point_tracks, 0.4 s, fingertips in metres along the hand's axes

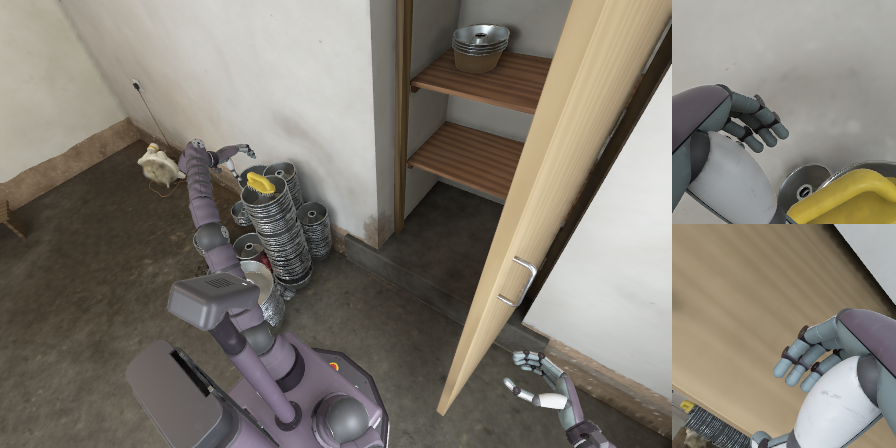R 416 339 827, -78 -29 56, 59 -64 49, 54, tips 15 8 139, 21 77 141, 4 77 141, -13 77 136, -28 80 121. L -383 -242 1511, 43 36 83, -48 87 -13, 96, tips 15 14 140, 21 -97 141, 4 -97 140, -12 -98 136, -27 -100 121. Camera 1710, -11 -67 -73
0: (572.8, 397.4, 0.760)
1: (507.9, 382.3, 0.809)
2: (518.7, 355.5, 0.845)
3 thumb: (0.015, 0.008, 0.139)
4 index: (0.021, 0.077, 0.141)
5 middle: (0.004, 0.077, 0.141)
6 ring: (-0.013, 0.077, 0.136)
7 little: (-0.028, 0.080, 0.121)
10: (225.8, 151.4, 1.411)
11: (238.2, 177.8, 1.504)
12: (252.0, 154.7, 1.518)
13 thumb: (0.015, 0.014, 0.140)
14 index: (0.021, -0.097, 0.141)
15 middle: (0.004, -0.097, 0.140)
16 ring: (-0.012, -0.098, 0.136)
17 little: (-0.027, -0.100, 0.121)

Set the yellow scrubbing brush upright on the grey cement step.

0: (572.8, 397.5, 0.760)
1: (507.9, 382.4, 0.809)
2: (518.7, 355.6, 0.845)
7 little: (-0.028, 0.080, 0.120)
10: (236.8, 159.5, 1.459)
11: (250.3, 180.9, 1.554)
12: (259.3, 165.7, 1.564)
13 thumb: (0.015, -0.007, 0.140)
14 index: (0.021, -0.077, 0.141)
15 middle: (0.004, -0.077, 0.140)
16 ring: (-0.012, -0.078, 0.136)
17 little: (-0.027, -0.081, 0.121)
